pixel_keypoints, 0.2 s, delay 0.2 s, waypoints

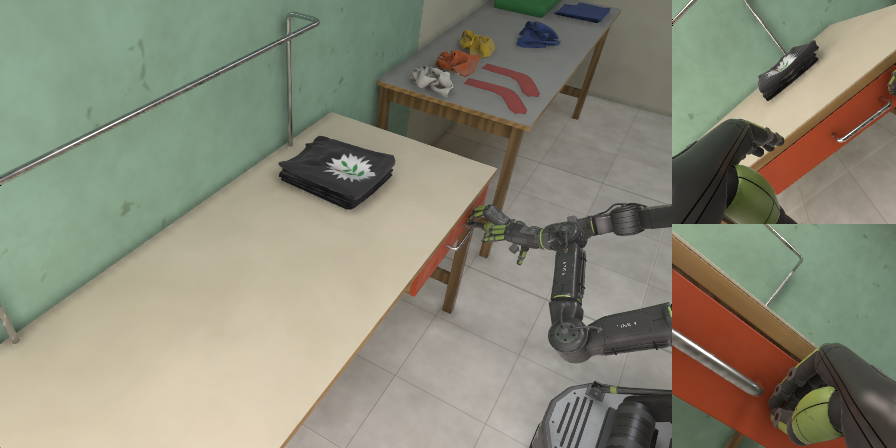R 482 -11 2012, -70 14 70, -45 -84 -29, 0, tips 14 39 124, 22 48 124, 4 46 123, -12 51 121, -28 53 109. L 504 73 1675, -30 58 75, 73 65 -21, 96, tips 15 12 123, 21 -104 125, 4 -107 125, -13 -107 121, -28 -104 102. Base. Camera 1968, 3 -77 -63

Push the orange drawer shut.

R669491494645519501633478488t500447499i502560499m498561502r500554500l498547496 L688500501681554501651516501t500500500i500498500m500500500r500501500l500500500 B500500500
